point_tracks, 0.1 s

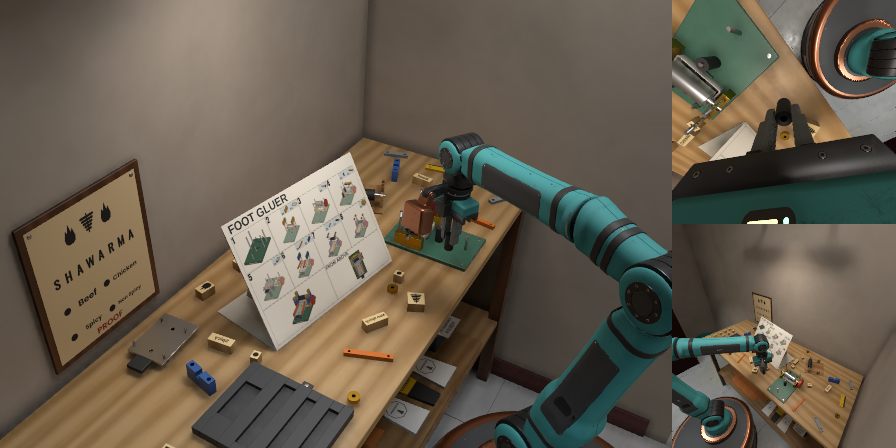R 270 29 1644, -3 81 58, 54 50 -68, 21. Base. Camera 1110, 2 -81 -58
0: (455.5, 192.8, 1.575)
1: (443.5, 230.9, 1.658)
2: (454.6, 239.7, 1.631)
base: (0.000, 0.000, 0.000)

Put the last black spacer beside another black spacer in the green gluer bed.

0: (466.9, 178.7, 1.629)
1: (456.8, 217.3, 1.709)
2: (464.4, 223.5, 1.688)
